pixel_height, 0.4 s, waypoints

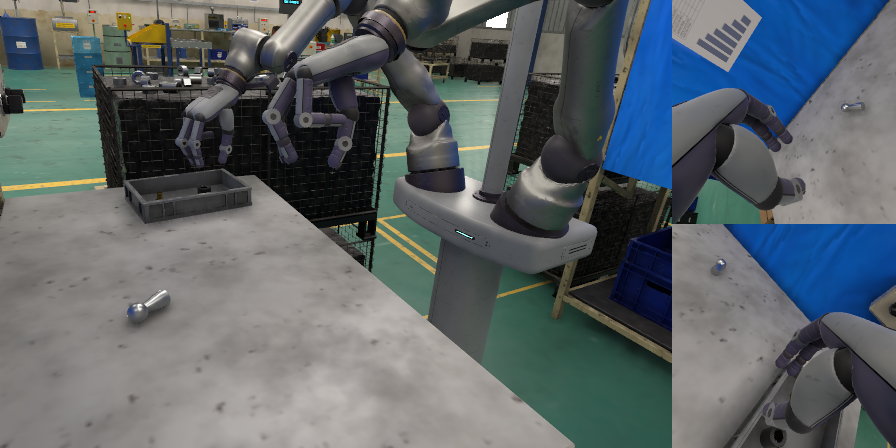R -243 278 962, -3 100 -5, -64 -5 -76, 45, tips 16 21 137, 25 82 138, 5 82 138, -11 31 88. L -19 153 576, -5 96 -28, 93 15 34, 45, tips 17 -21 137, 25 -82 138, 5 -82 137, -11 -30 88. Camera 405, 3 39 92, 100 -6 0

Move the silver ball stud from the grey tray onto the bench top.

R202160108506487497499t500500500i500500500m500500500r500500500 L257172222486509501502t500501500i500499500m500499500r500500500
